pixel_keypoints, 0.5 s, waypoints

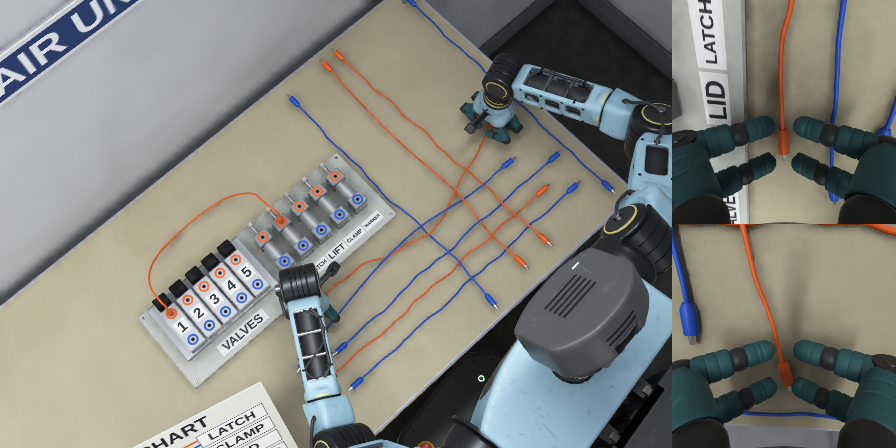R 331 -210 1844, 3 34 94, -73 -63 25, 13, tips 19 -14 109, 19 15 109, -19 14 109, -19 -14 109. L -52 177 1731, 6 31 95, 73 64 -26, 13, tips 19 15 109, 19 -15 109, -19 -14 109, -19 14 109. Base. Camera 1703, -4 -33 -94

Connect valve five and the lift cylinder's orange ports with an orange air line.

R659320505659364504643352504t500500500i500500500m500500500r500500500 L472601506484631505470614506t500501501i500500500m500499500r500500500 B500500500
